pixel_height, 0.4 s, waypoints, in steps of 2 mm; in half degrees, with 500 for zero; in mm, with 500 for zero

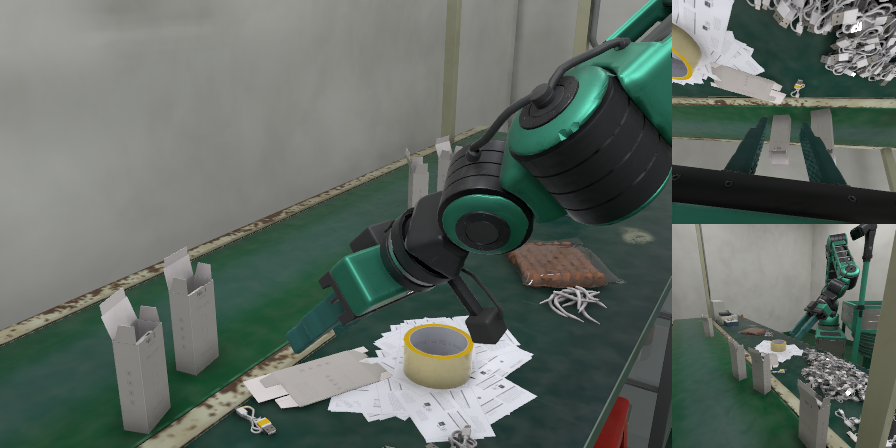R -19 349 636, -50 70 51, -73 -2 -69, 47. Camera 1248, 0 34 94, 100 1 0

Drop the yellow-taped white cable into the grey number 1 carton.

R282399405483510483500
